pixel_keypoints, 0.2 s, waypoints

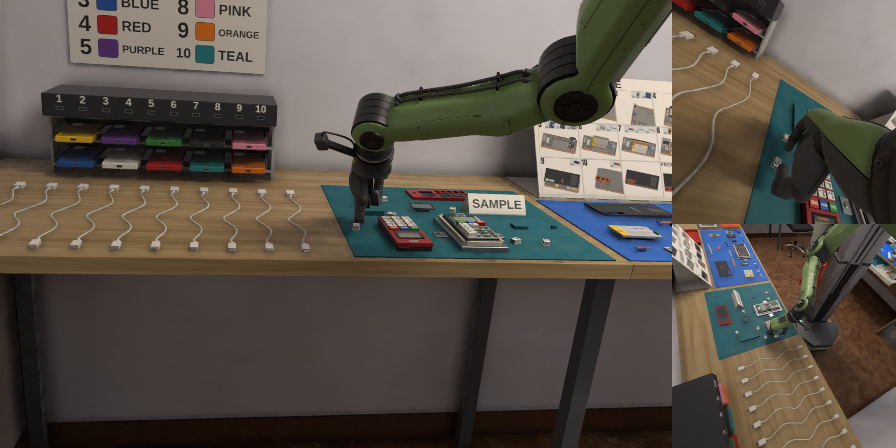R 40 -8 1117, -6 94 35, 7 -34 94, 12, tips 17 28 106, 17 66 107, 6 44 75, -10 40 66. Base. Camera 355, 7 -95 -31

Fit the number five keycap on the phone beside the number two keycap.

R525405506519508504520499504t500500500i500500500m500500500r500500500 B500500500
